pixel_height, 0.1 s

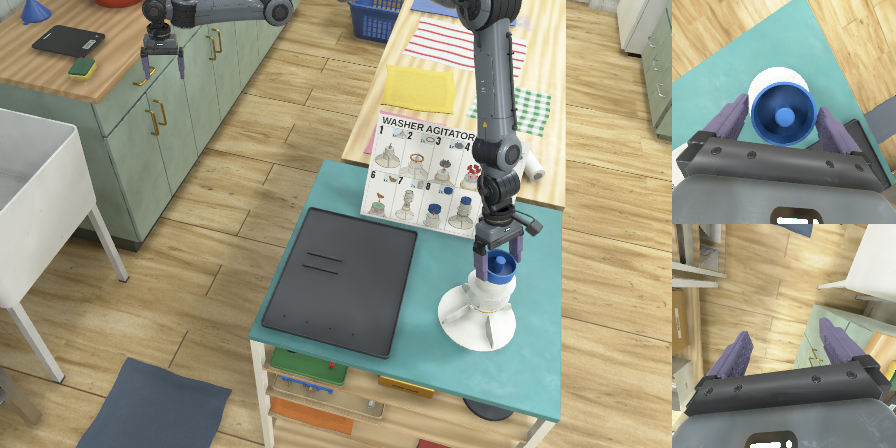R -492 1045 1520, -2 99 -15, -99 -4 -15, 94. L 418 1013 777, 19 93 -31, -85 0 -53, 94. Base. Camera 1238, 3 75 66, 100 -4 0

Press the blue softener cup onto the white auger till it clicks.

R164073193 L498264223500500500500 B500500500
